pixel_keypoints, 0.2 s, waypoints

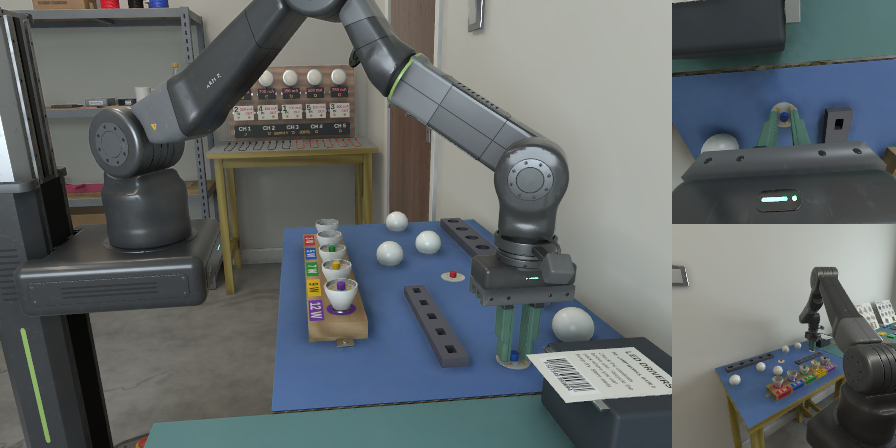R 225 157 616, 2 96 29, -100 5 -9, 18. Base. Camera 1148, -2 -96 -29

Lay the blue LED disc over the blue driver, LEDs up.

R685552500687683499665686501 B500500500
